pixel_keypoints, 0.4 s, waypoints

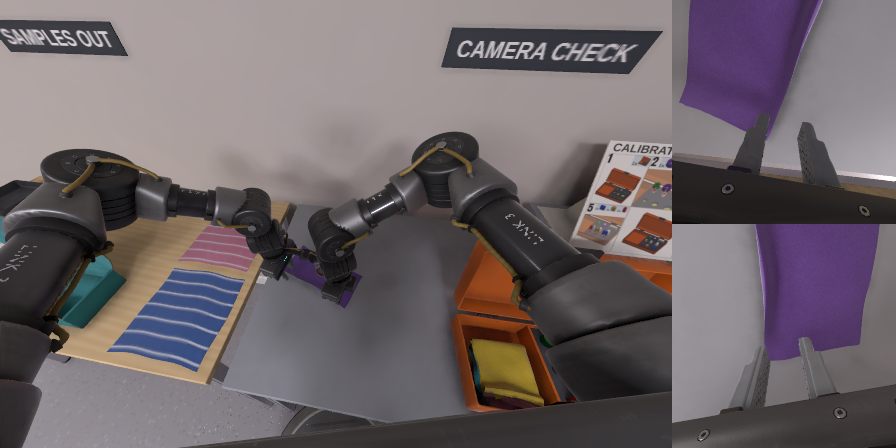R 10 196 656, 5 57 82, 38 -77 52, 30. L -151 148 701, 8 57 81, -37 77 -51, 30. Base. Head -5 46. Camera 660, 0 -69 -72

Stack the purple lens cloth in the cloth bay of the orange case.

R520546516513587506512564512 L453549429463591432464567441 B500500500
